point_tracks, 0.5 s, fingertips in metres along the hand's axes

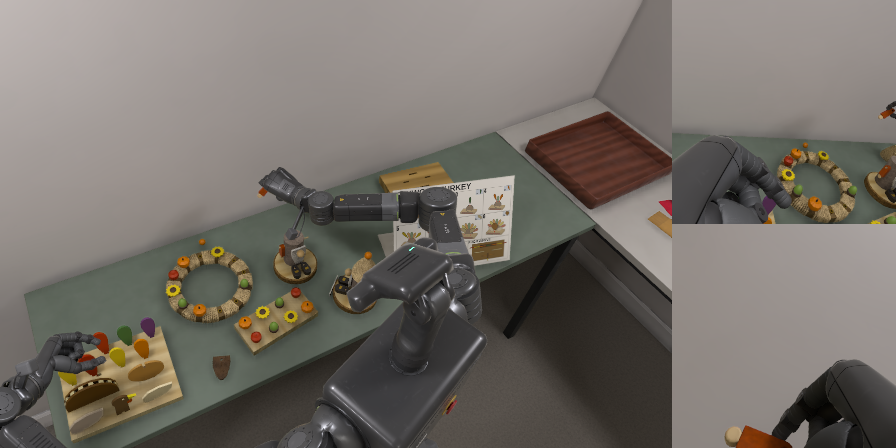R -199 -109 1567, -39 -10 92, -73 -57 -37, 5, tips 15 32 124, 16 59 125, 7 45 62, -10 43 55, -22 42 51. L -494 262 1110, 68 11 73, 48 68 -55, 17, tips 15 -25 124, 15 -70 126, 6 -44 74, -9 -40 66, -22 -39 60. Base. Camera 1374, 7 -65 -75
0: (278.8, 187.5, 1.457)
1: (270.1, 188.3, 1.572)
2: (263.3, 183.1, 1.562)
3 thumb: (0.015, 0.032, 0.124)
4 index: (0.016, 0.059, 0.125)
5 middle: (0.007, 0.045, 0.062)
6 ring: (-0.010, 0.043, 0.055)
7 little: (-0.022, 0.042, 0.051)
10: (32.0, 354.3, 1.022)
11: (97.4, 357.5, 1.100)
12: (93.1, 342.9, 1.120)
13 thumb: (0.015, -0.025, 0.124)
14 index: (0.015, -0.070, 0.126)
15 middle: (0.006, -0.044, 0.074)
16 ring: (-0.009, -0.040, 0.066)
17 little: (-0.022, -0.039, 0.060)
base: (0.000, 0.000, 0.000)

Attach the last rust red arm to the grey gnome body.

0: (292.4, 194.9, 1.462)
1: (279.4, 187.3, 1.569)
2: (273.0, 186.9, 1.560)
3 thumb: (0.017, 0.041, 0.121)
4 index: (0.018, 0.050, 0.122)
5 middle: (0.006, 0.045, 0.063)
6 ring: (-0.011, 0.043, 0.055)
7 little: (-0.021, 0.041, 0.051)
10: (32.1, 354.2, 1.022)
11: (97.5, 357.4, 1.100)
12: (93.2, 342.8, 1.120)
13 thumb: (0.016, -0.025, 0.124)
14 index: (0.014, -0.070, 0.126)
15 middle: (0.006, -0.044, 0.073)
